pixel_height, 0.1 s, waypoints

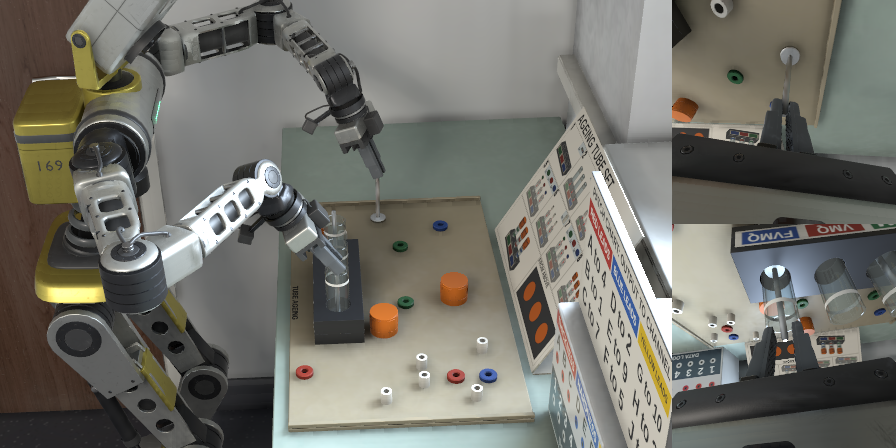R -37 1068 1512, 55 83 11, -18 -1 98, 20. L 42 1093 1849, 37 92 -11, 28 0 96, 7. Base. Camera 1214, -2 55 84, 100 3 0

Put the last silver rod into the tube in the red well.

R335250171499500501500 L376159145500500500493 B500500500
